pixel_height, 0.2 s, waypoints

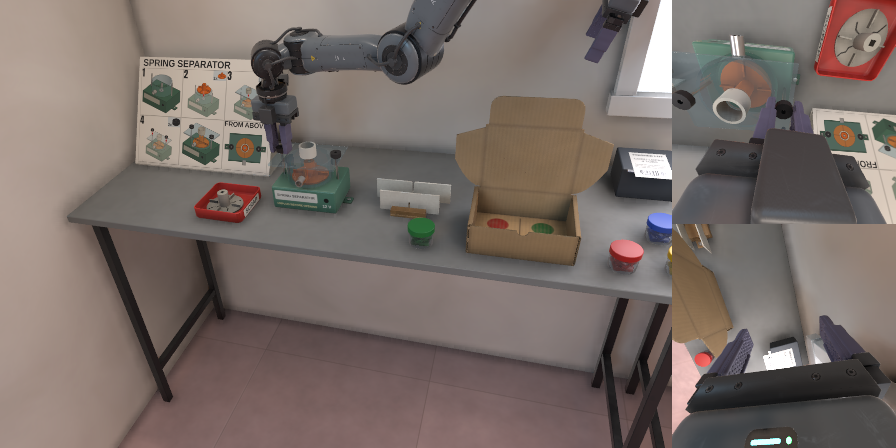R 512 362 1120, -22 94 26, 34 -17 92, 94. L -172 562 1142, 1 100 1, -92 1 38, 24. Base. Camera 697, -4 57 82, 100 7 0

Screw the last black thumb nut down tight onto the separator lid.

R593042335500500500500 L280145135501597501490 B500500500
